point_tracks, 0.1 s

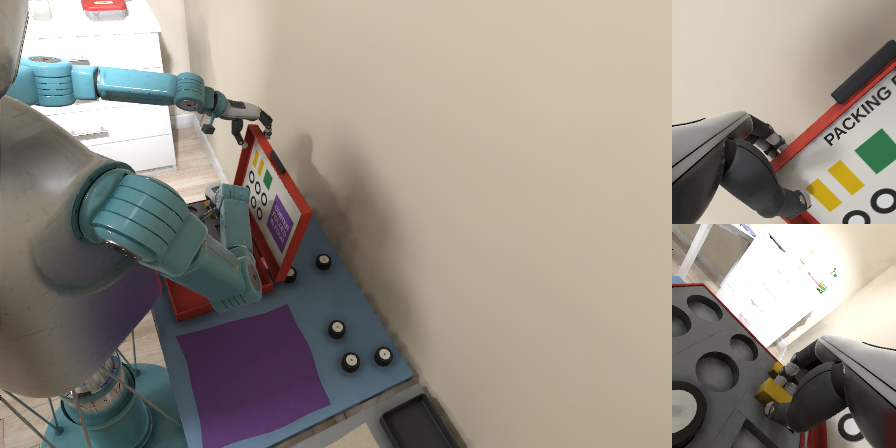R -349 -37 1254, -19 53 83, -45 -79 41, 17, tips 14 31 124, 21 63 124, 4 63 125. L -219 -232 1170, 11 57 82, -88 44 -19, 50, tips 15 -14 124, 21 -79 125, 4 -79 125. Base. Camera 986, 16 -68 -72
0: (213.2, 185.3, 1.155)
1: (217.4, 215.2, 1.247)
2: (213.1, 205.3, 1.262)
3: (0.014, 0.031, 0.124)
4: (0.021, 0.063, 0.124)
5: (0.004, 0.063, 0.125)
10: (241.5, 102.8, 1.072)
11: (242.6, 143.1, 1.164)
12: (266.0, 132.6, 1.177)
13: (0.015, -0.014, 0.124)
14: (0.021, -0.079, 0.125)
15: (0.004, -0.079, 0.125)
base: (0.000, 0.000, 0.000)

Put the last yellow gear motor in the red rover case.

0: (216.4, 185.4, 1.161)
1: (217.2, 213.7, 1.253)
2: (214.7, 207.7, 1.262)
3: (0.015, 0.043, 0.120)
4: (0.021, 0.056, 0.122)
5: (0.005, 0.058, 0.123)
10: (241.4, 102.8, 1.072)
11: (242.5, 143.1, 1.164)
12: (265.9, 132.6, 1.177)
